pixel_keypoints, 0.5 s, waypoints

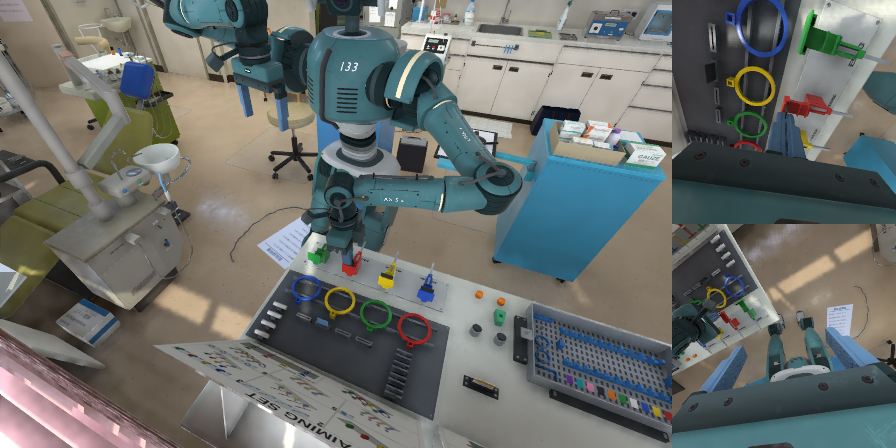R -163 -245 704, 0 73 69, -78 -43 46, 110. L 31 87 771, 10 75 65, 38 -63 67, 0. Base. Camera 1533, 0 -73 -69

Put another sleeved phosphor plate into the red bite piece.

R419256500 L514504502513551507512559507 B499500500
